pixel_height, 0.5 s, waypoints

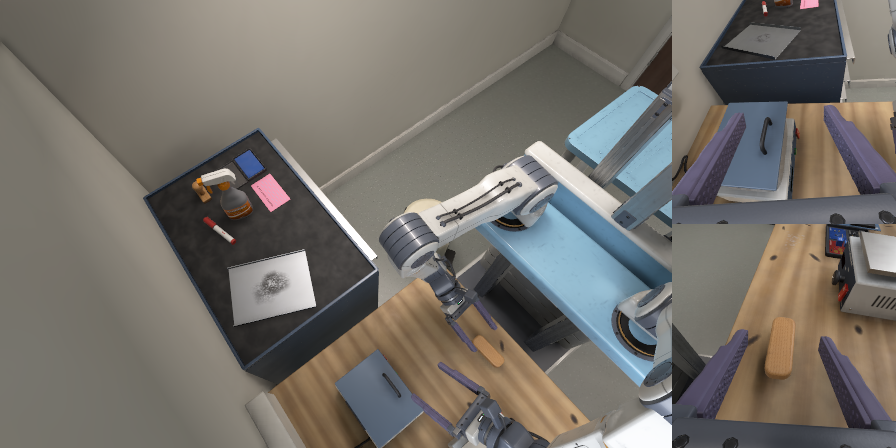R 296 1120 208, 56 54 -62, -74 0 -67, 72. L 124 938 76, -65 48 59, 70 9 71, 80. Camera 1213, -8 89 45, 100 9 0

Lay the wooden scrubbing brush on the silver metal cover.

R483337085500499500496 L430382274
